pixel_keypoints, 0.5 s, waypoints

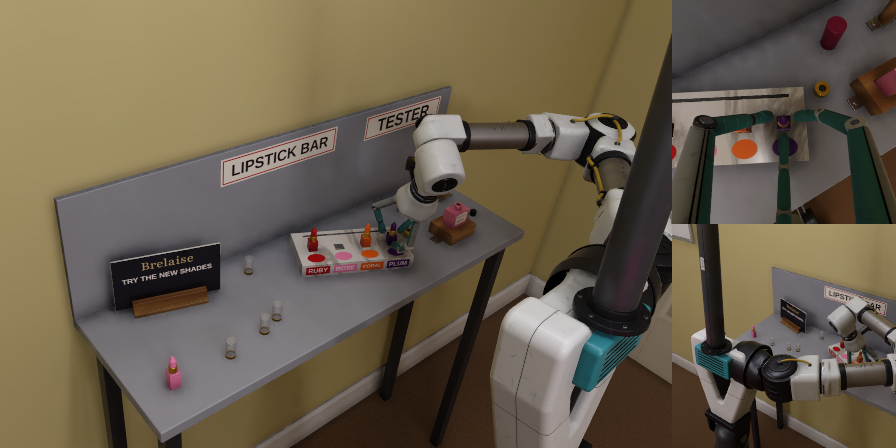R 126 23 1414, -21 43 88, 91 42 1, 32, tips 0 -23 199, 20 11 199, -19 11 199. Base. Camera 858, 11 -82 -56

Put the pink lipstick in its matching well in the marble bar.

R564450436528483436555498443t500499501i501501500m498501501 B500500500
